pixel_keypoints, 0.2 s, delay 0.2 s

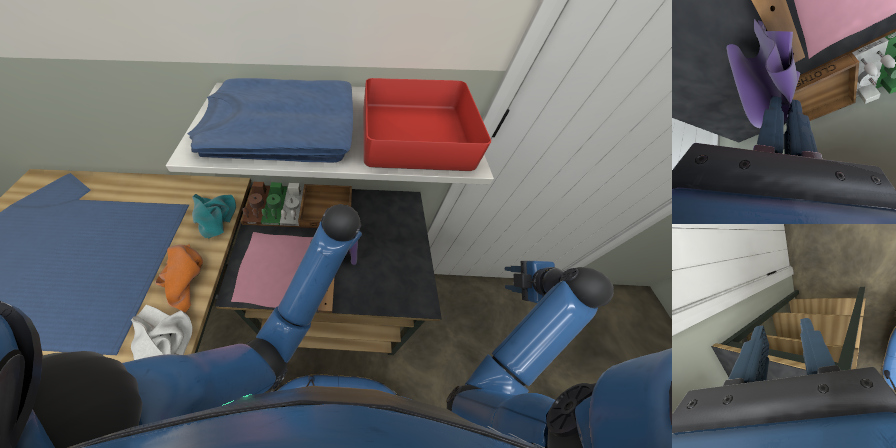R 480 148 735, 3 12 99, -4 99 -12, 38. L 12 26 756, 1 13 99, -77 -64 9, 9. Head 3 54. Camera 794, 0 -58 -81

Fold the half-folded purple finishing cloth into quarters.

R706585500 L501500519496497516501506519 E501500
